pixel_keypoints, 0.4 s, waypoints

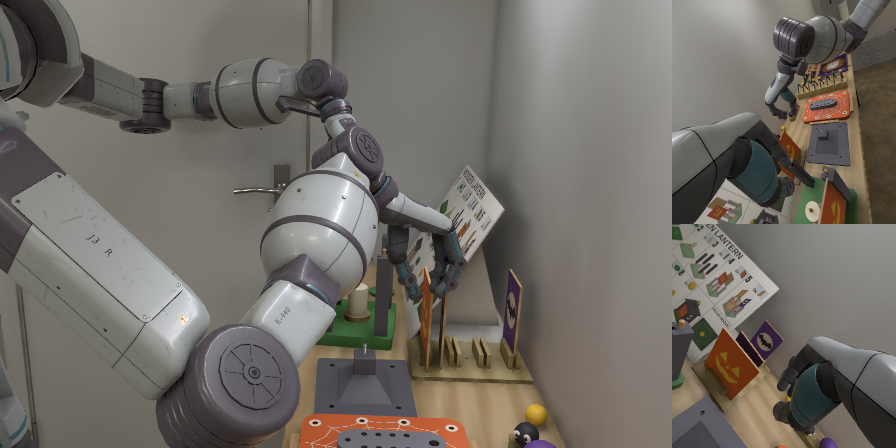R 145 101 1107, 11 97 20, 96 -15 25, 18, tips 21 39 153, 30 77 155, 6 77 155. L 30 -44 1318, 3 97 23, -59 -17 79, 16, tips 22 -40 153, 30 -76 155, 6 -76 155. Base. Camera 1414, 2 -96 -27

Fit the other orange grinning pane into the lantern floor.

R582483500576594499600587500t500500500i500500500m500500500 L532375479530467482534472477t500500500i500500500m500500500 B500500500
